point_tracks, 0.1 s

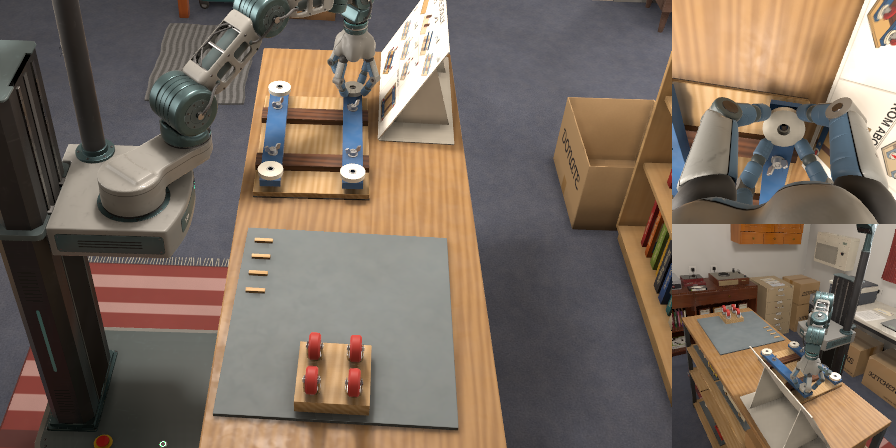R 44 -358 2252, -3 75 66, 80 41 -44, 53, tips 0 -36 157, 36 0 157, 0 36 157, -36 0 157. Base. Camera 1308, 2 -75 -67
0: (353.9, 42.6, 2.173)
1: (340.7, 79.1, 2.268)
2: (363.6, 88.8, 2.236)
3: (0.000, -0.036, 0.157)
4: (0.036, 0.000, 0.157)
5: (0.000, 0.036, 0.157)
6: (-0.036, 0.000, 0.157)
base: (0.000, 0.000, 0.000)

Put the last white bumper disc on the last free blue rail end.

0: (353.8, 44.6, 2.176)
1: (342.9, 81.9, 2.268)
2: (361.1, 89.7, 2.242)
3: (0.000, -0.034, 0.157)
4: (0.029, 0.000, 0.156)
5: (0.000, 0.029, 0.155)
6: (-0.030, 0.000, 0.156)
